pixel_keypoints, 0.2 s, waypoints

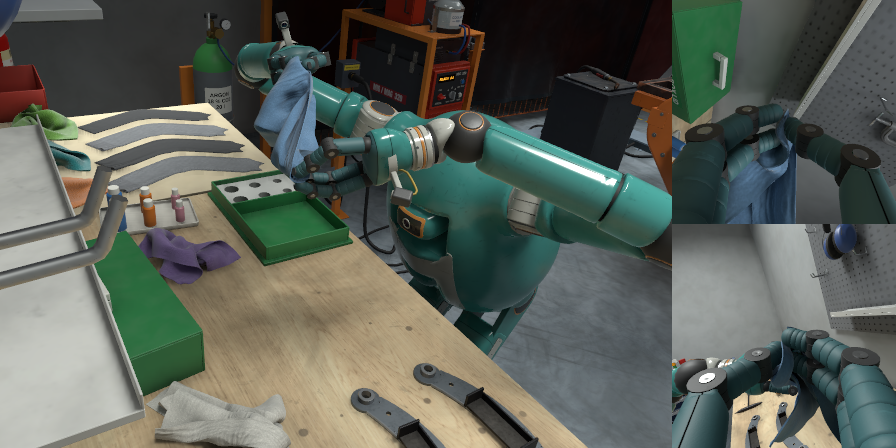R -52 -240 853, 17 32 -93, -96 25 -9, 0, tips 0 -6 143, 12 6 145, -12 7 145. L -44 -67 751, -97 23 -12, -2 -54 -84, 0, tips 0 6 143, 12 -9 146, -12 -9 145. Base. Camera 654, 7 -86 -51

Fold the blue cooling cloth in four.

R460263502471260499459267501t500508497i500494497m500494497 L551392498466416500468430500t500492496i500507497m500506498
